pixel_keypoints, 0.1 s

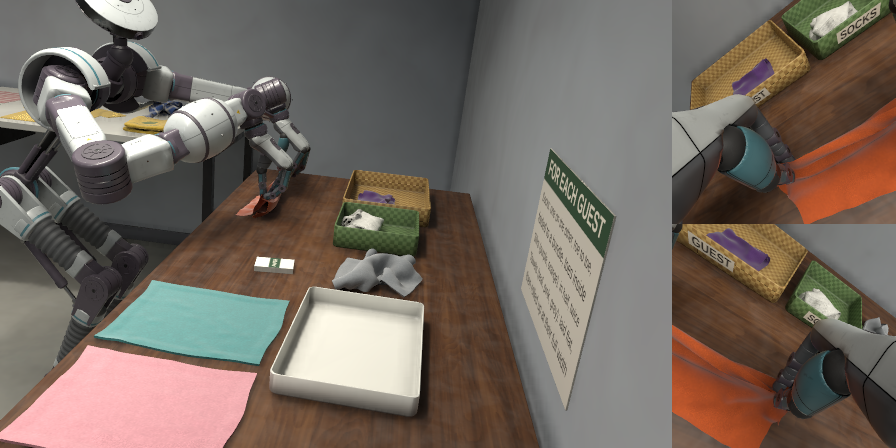R -192 -90 1792, -28 90 34, 95 31 -4, 0, tips 21 45 154, 30 62 155, 6 60 154. L -158 -161 2000, -28 90 34, -95 -31 4, 0, tips 22 -46 155, 30 -65 156, 6 -63 155. Base. Camera 1402, 9 -94 -33

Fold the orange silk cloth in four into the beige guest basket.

R448399501432454501441459501t502518494i499488495m500495498 L464375501451427501457430501t501481494i499513495m500506497 B500500500
